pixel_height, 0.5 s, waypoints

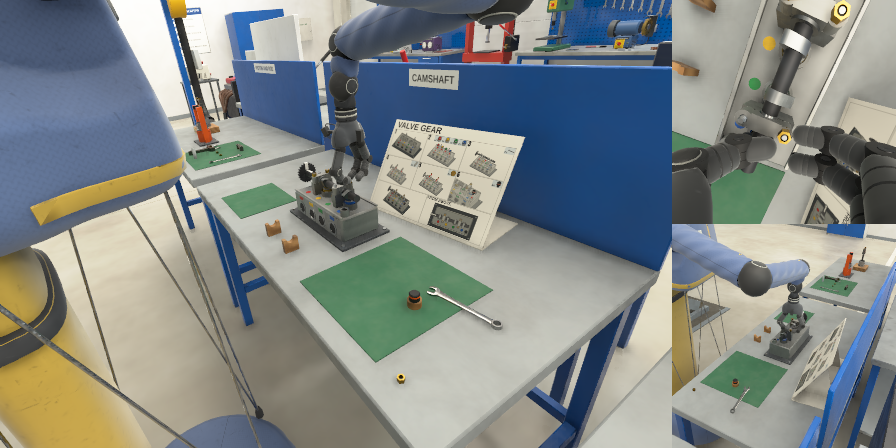R 8 389 980, 0 100 0, 62 0 78, 13, tips 0 -19 159, 15 18 161, -15 15 159. Camera 539, -5 47 88, 100 10 0

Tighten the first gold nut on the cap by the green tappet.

R351179149500420499500t500501500i500499500m500501501
